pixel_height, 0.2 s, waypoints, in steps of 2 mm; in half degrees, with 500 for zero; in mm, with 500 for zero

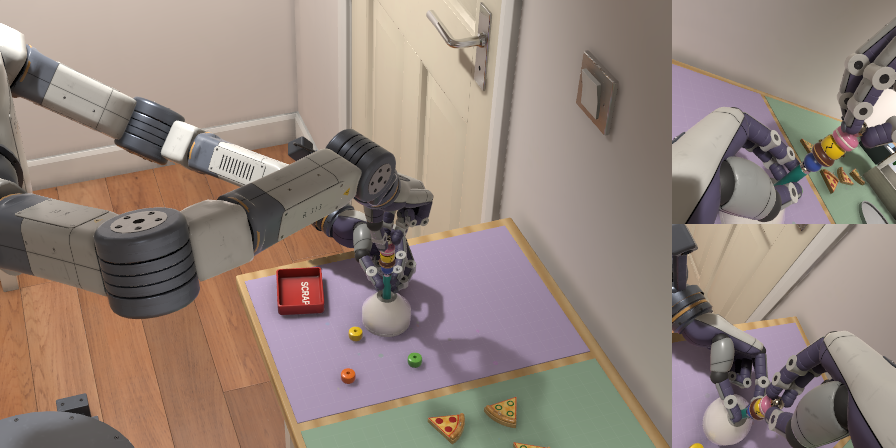R 65 1008 1197, 0 100 0, 55 0 83, 6, tips 16 33 124, 24 54 126, 6 54 124, -10 40 61, -21 40 55. L 65 1097 1204, 10 21 -97, -99 1 -10, 6, tips 15 -35 125, 24 -56 126, 6 -57 125, -10 -43 56, -22 -42 51. Camera 1973, -1 63 77, 100 1 0

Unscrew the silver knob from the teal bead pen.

R388236483500451500494t501509497i498493497m500496498r500501497l500501498 L386280438500500500494t502482494i498511495m500508497r500500500l500500500
